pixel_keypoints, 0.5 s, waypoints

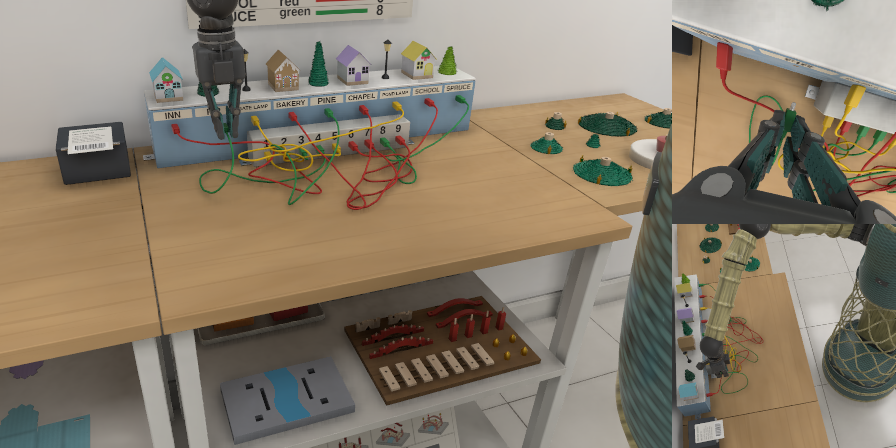R -204 -183 1077, 0 86 51, 95 -16 28, 11. Camera 1299, 2 -86 -51

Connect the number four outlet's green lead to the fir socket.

R381260519381355519393353517
